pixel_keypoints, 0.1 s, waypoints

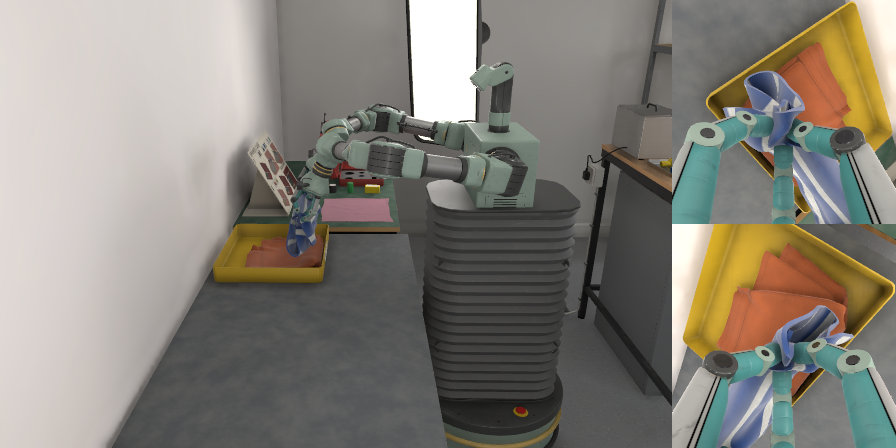R -98 -103 1992, -41 84 35, 91 40 11, 9, tips 0 -8 145, 10 8 143, -15 7 143. L -108 -26 1801, -40 85 35, -91 -39 -11, 11, tips 0 8 145, 15 -9 143, -12 -8 143. Base. Camera 1542, -2 -93 -37

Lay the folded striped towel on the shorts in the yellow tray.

R485409500468453500474457500t500520487i478486485m521490487 L480437499461485499467489499t500479487i479512487m520512487 B500467500
